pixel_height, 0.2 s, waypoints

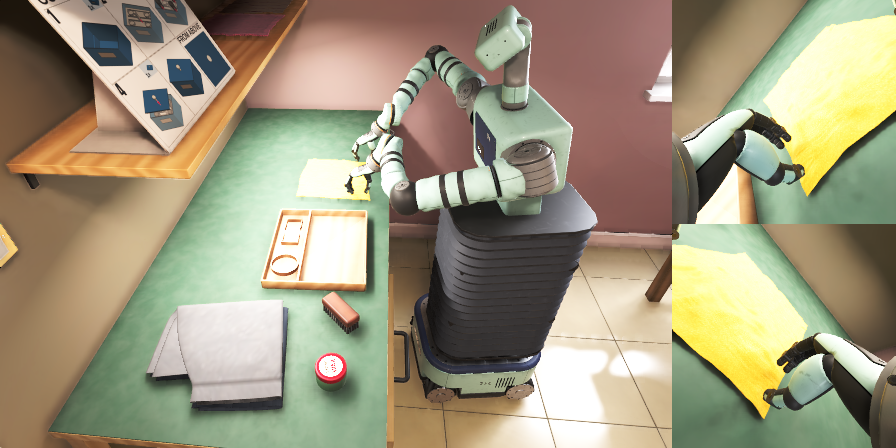R 87 845 1457, 0 100 0, -99 0 12, 35, tips 12 15 104, 18 63 106, 3 63 106. L 58 845 1239, 0 100 0, 99 0 -12, 35, tips 12 -16 104, 19 -63 106, 3 -63 105. Base. Camera 879, -2 63 78, 100 3 0

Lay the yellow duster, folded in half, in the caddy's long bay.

R364159024500500500499t501501501i499499499m500501500 L359192023500500500499t500500500i500500500m500501500 B500500500
